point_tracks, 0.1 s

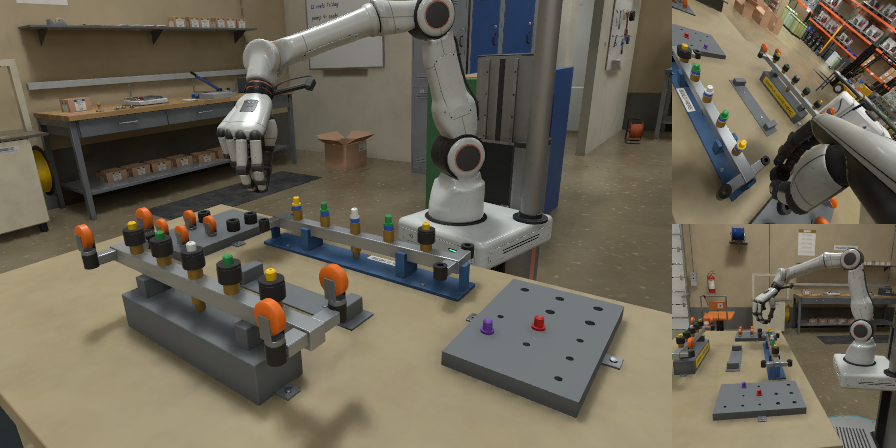R -170 -96 1067, 3 94 34, -25 34 -91, 22, tips 22 44 176, 33 86 178, 9 86 178, -14 60 80, -31 59 73. Base. Camera 402, -5 -94 -33
0: (254.9, 126.8, 1.026)
1: (263.0, 178.1, 1.086)
2: (255.8, 182.8, 1.048)
3: (0.022, 0.044, 0.176)
4: (0.033, 0.086, 0.178)
5: (0.009, 0.086, 0.178)
6: (-0.014, 0.060, 0.080)
7: (-0.031, 0.059, 0.073)
base: (0.000, 0.000, 0.000)

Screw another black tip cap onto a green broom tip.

0: (271.9, 124.3, 0.994)
1: (277.4, 178.4, 1.046)
2: (276.4, 181.3, 1.021)
3: (0.024, 0.066, 0.169)
4: (0.031, 0.075, 0.174)
5: (0.008, 0.075, 0.173)
6: (-0.014, 0.062, 0.079)
7: (-0.030, 0.059, 0.073)
